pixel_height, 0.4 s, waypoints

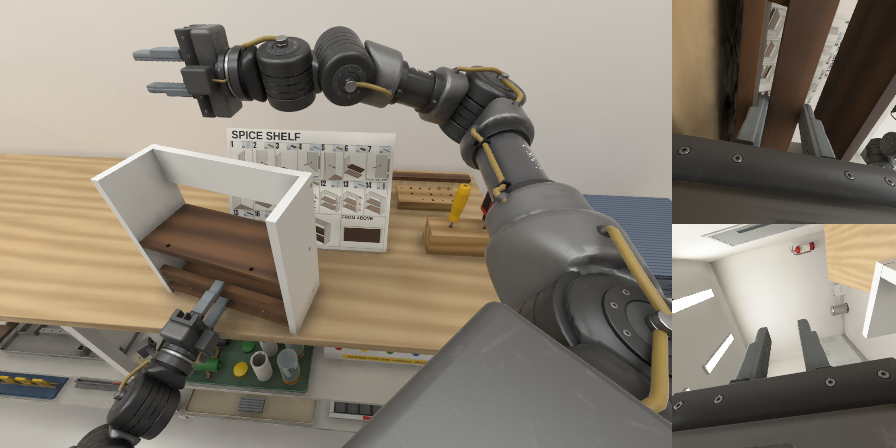R -272 112 460, -99 2 15, 2 100 0, 32. L -235 492 335, 30 -7 95, -2 -100 -6, 35. Base. Head -38 42. Camera 559, 0 67 74, 100 0 0

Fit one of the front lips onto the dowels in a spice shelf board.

R151071447 L221292068500500501515 B500500500 E500500
